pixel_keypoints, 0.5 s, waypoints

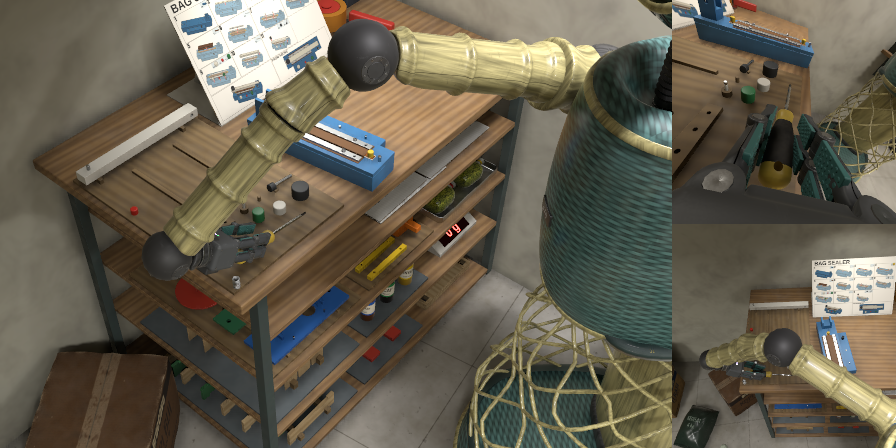R -164 32 1701, 56 -10 82, 76 46 -47, 30. Base. Camera 1276, 0 -71 -70

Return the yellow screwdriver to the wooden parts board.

R375542506413526501420533510 B500500500
